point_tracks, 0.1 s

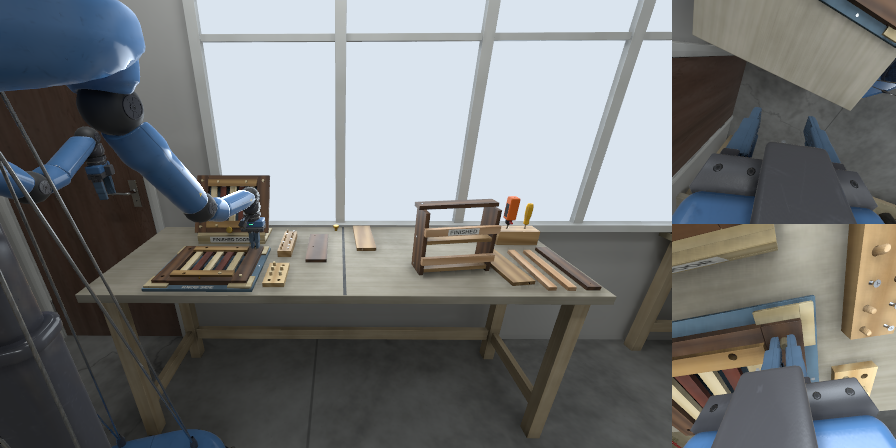R -353 91 1338, 0 92 39, 100 0 0, 10. L -924 -123 1232, 0 90 44, 23 42 -88, 63. Base. Camera 648, 0 -92 -38
0: (251.5, 218.4, 1.292)
1: (251.0, 243.8, 1.338)
2: (257.9, 243.8, 1.338)
10: (96.2, 163.4, 1.180)
11: (101.9, 196.2, 1.196)
12: (110.6, 189.3, 1.269)
base: (0.000, 0.000, 0.000)

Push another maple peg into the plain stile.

0: (251.7, 219.4, 1.294)
1: (252.3, 244.7, 1.341)
2: (257.0, 244.7, 1.341)
10: (96.9, 163.5, 1.182)
11: (102.5, 196.2, 1.198)
12: (111.1, 189.4, 1.271)
